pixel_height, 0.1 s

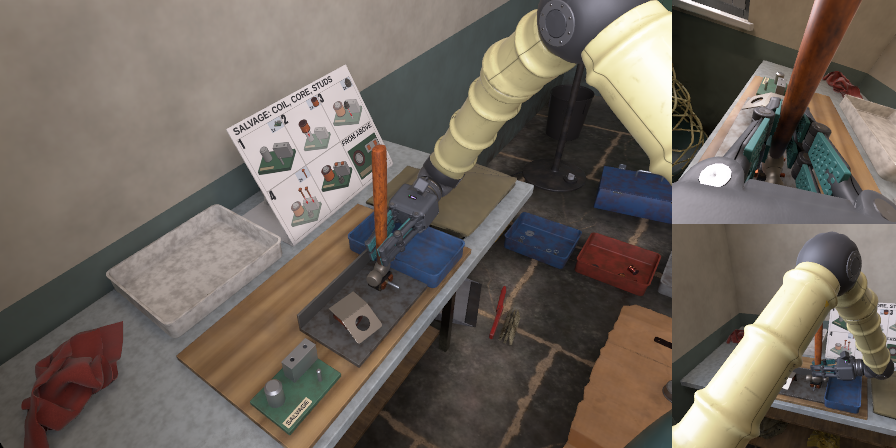R 38 603 670, -63 26 -73, -76 0 65, 18. Camera 718, -5 62 78, 100 8 0

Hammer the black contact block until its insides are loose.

R379244127500500500482
